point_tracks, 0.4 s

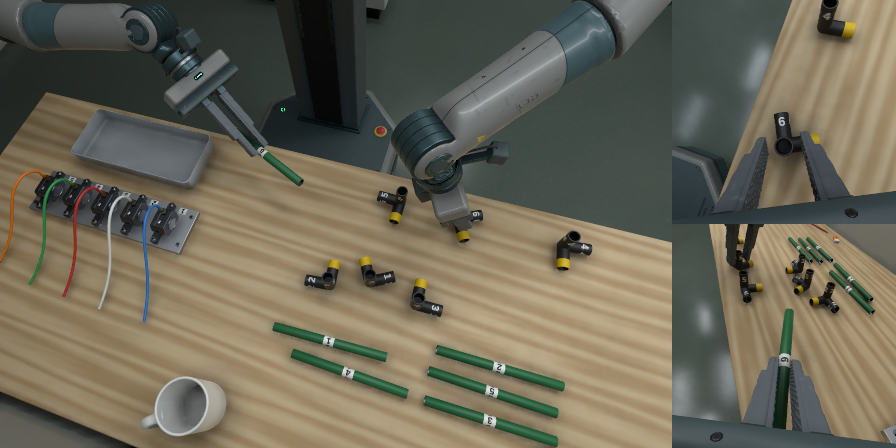R -151 -147 786, 62 71 32, -67 70 -25, 15. L 226 -21 757, 43 31 85, 14 90 -41, 41. Camera 737, -7 -40 -91
0: (209.0, 93.2, 0.748)
1: (261.5, 139.0, 0.790)
2: (248.3, 150.9, 0.782)
10: (446.0, 185.5, 0.655)
11: (464.0, 226.4, 0.744)
12: (455.1, 196.4, 0.769)

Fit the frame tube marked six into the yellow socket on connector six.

0: (209.3, 94.3, 0.750)
1: (258.9, 142.4, 0.791)
2: (251.3, 149.3, 0.786)
10: (446.7, 184.1, 0.651)
11: (461.6, 215.1, 0.749)
12: (458.7, 205.2, 0.757)
